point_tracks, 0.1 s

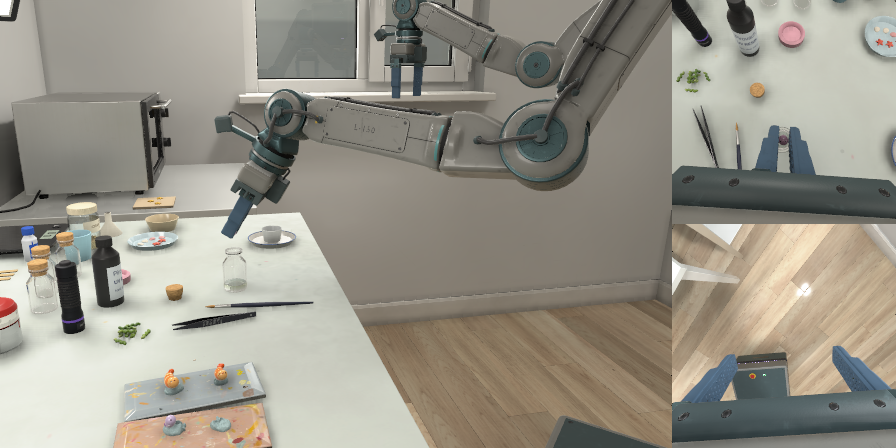R 184 -341 1457, 0 96 28, 55 -24 80, 110. L -168 5 907, -50 81 30, 11 -29 95, 11. Camera 1108, 0 -96 -28
0: (407.6, 42.8, 1.423)
1: (394.3, 92.7, 1.405)
2: (416.8, 90.3, 1.509)
10: (265.5, 163.8, 0.871)
11: (233.6, 223.6, 0.922)
12: (228.1, 229.2, 0.893)

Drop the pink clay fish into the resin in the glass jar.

0: (407.5, 42.8, 1.423)
1: (394.1, 92.7, 1.405)
2: (416.7, 90.3, 1.509)
10: (265.4, 167.5, 0.872)
11: (233.4, 227.3, 0.922)
12: (228.2, 232.7, 0.894)
